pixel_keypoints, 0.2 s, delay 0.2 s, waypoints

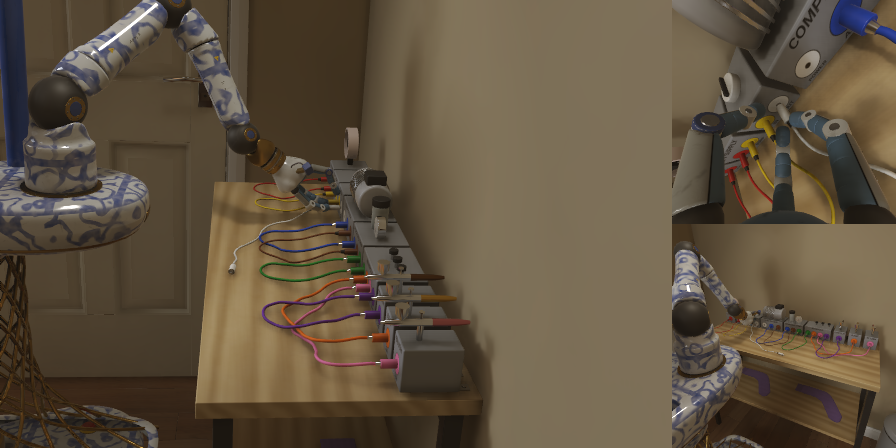R -24 -54 1884, 73 55 40, -65 75 14, 24, tips 0 -32 146, 11 10 146, -13 6 147. Base. Camera 660, 6 -93 -35

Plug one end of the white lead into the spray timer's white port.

R448427503495454500482479502t500508500i508500500m495505499 B501500500
